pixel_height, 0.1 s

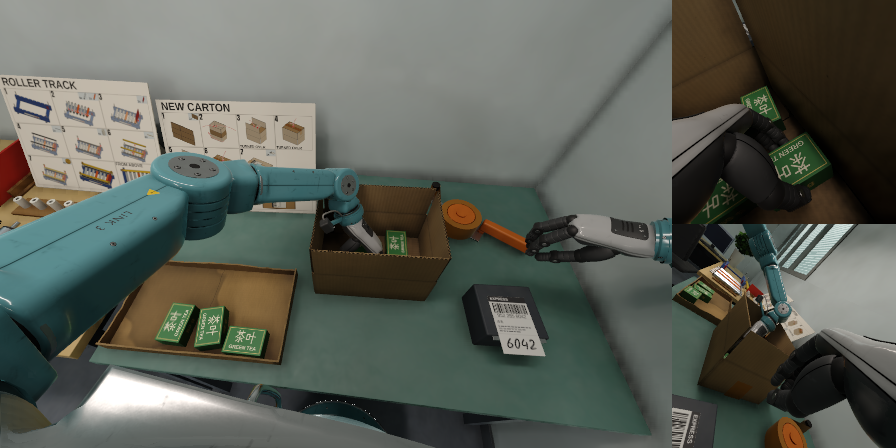R 365 417 261, -37 91 21, -79 -42 45, 6, tips 15 37 124, 21 57 126, 4 58 125. L 46 587 317, -29 91 -31, -96 -25 16, 50, tips 15 -13 124, 21 -78 125, 4 -78 126. Base. Head 12 52. Camera 624, 0 79 62, 100 0 0

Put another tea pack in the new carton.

R538251207500500500501t500499500i500501499m500500499 L354269037500500501503t500502500i500498500m500497500 B500500500 E499500
